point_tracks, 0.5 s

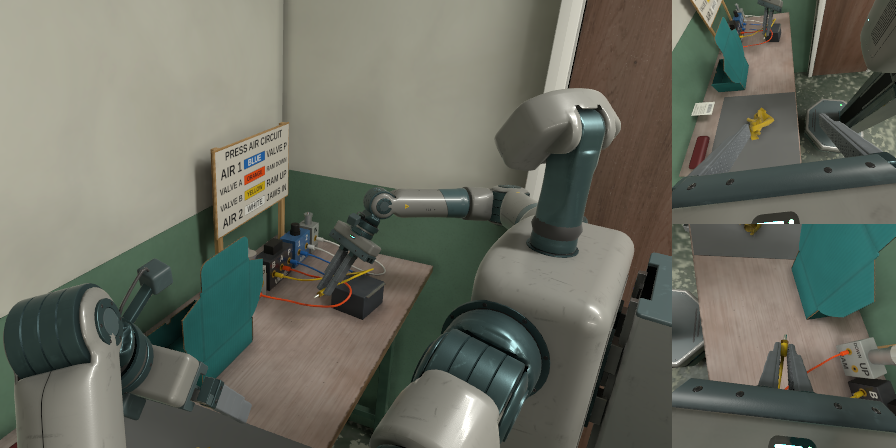R -27 164 1392, -53 84 11, -68 -50 54, 13. L -178 212 667, 16 47 87, 95 16 -27, 128. Base. Camera 1649, 5 -92 -39
0: (349.5, 248.0, 1.380)
1: (328.8, 290.8, 1.383)
2: (320.3, 283.7, 1.401)
10: (144.0, 372.7, 0.563)
11: (244.3, 411.1, 0.647)
12: (138.2, 381.4, 0.686)
base: (0.000, 0.000, 0.000)

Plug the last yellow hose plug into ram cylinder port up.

0: (332.7, 245.7, 1.438)
1: (305.5, 280.8, 1.454)
2: (303.3, 276.4, 1.470)
10: (144.3, 372.6, 0.563)
11: (244.6, 411.0, 0.647)
12: (138.4, 381.2, 0.686)
